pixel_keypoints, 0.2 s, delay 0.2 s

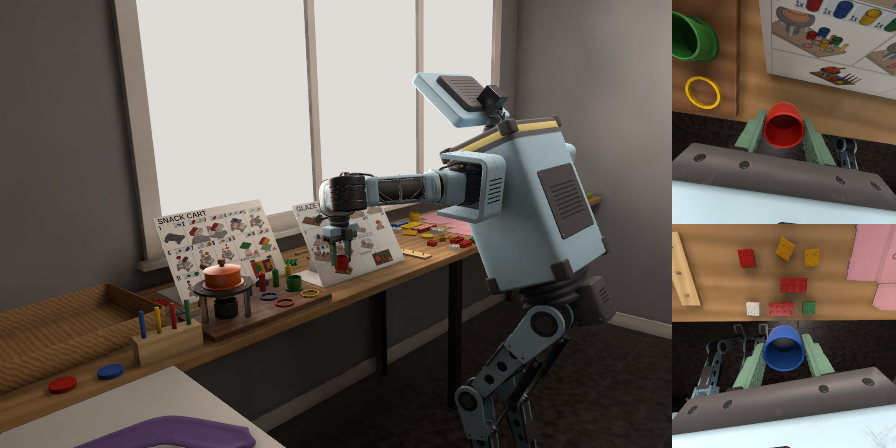R 550 -90 2069, 4 98 22, 56 -20 80, 49. L 17 120 1658, 5 97 22, 76 -18 63, 49. Base. Camera 584, -4 -97 -22

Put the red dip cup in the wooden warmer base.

R632423500629468502633464497 L503500500511550498497556502 B508531521
